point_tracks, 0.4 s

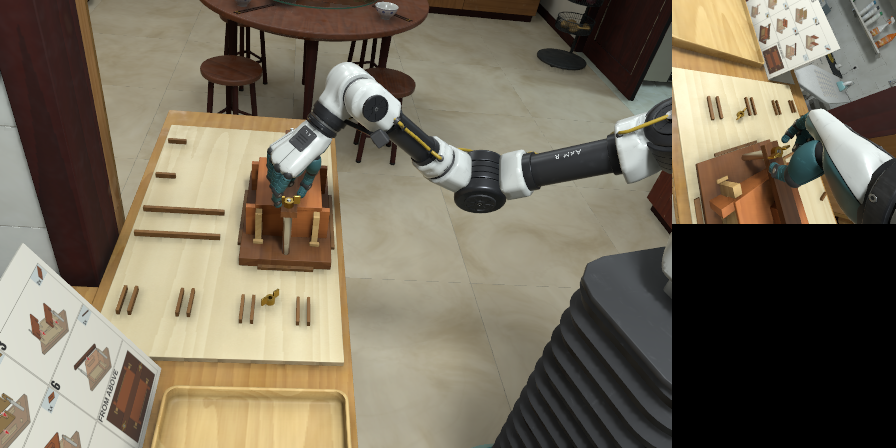R -83 -50 1010, -22 66 71, -72 38 -58, 22, tips 16 21 125, 15 73 126, 6 42 73, -10 41 65, -21 39 60. Base. Camera 777, 10 -77 -63
0: (300.9, 144.8, 0.924)
1: (297.8, 191.4, 1.022)
2: (280.3, 199.5, 0.998)
3: (0.016, 0.021, 0.125)
4: (0.015, 0.073, 0.126)
5: (0.006, 0.042, 0.073)
6: (-0.010, 0.041, 0.065)
7: (-0.021, 0.039, 0.060)
base: (0.000, 0.000, 0.000)

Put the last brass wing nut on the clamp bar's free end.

0: (298.9, 142.2, 0.905)
1: (296.0, 192.5, 0.998)
2: (280.7, 196.8, 0.983)
3: (0.015, 0.029, 0.125)
4: (0.015, 0.066, 0.125)
5: (0.006, 0.043, 0.074)
6: (-0.010, 0.041, 0.066)
